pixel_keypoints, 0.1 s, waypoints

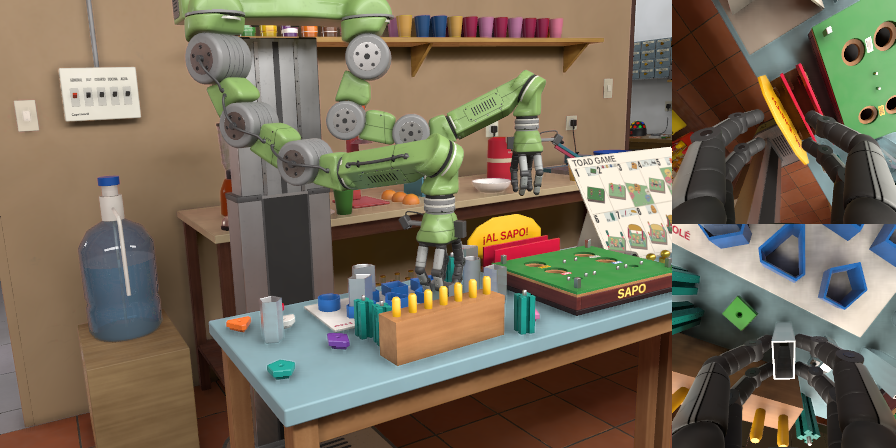R 207 122 1169, 5 98 20, 62 -18 76, 20, tips 18 -18 146, 18 18 146, -18 18 147, -18 -18 146. L 493 -93 1542, 5 98 20, -4 20 -98, 45, tips 18 31 147, 18 -30 146, -18 -30 146, -18 30 147. Base. Camera 1236, -5 -98 -20

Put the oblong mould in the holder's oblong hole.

R602502499600593505606588495t500508497i500489496m500486495r500513495 L688376500692448497684442502t500500500i500500500m500500500r500501500 B499500500
